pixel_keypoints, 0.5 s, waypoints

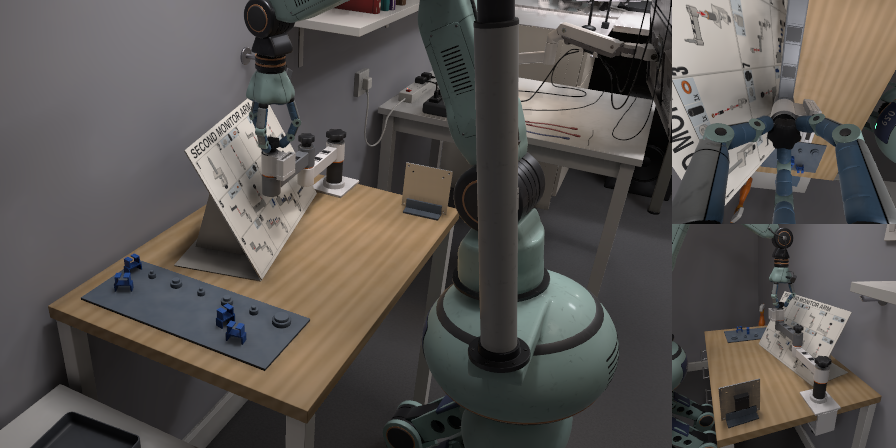R -133 -168 1347, -4 87 49, 69 38 -62, 30, tips 0 -22 146, 20 12 146, -20 12 146. Base. Camera 1529, 5 -88 -48

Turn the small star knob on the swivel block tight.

R434290500437371499432379500t500526486i470481479m530483479 B500500500
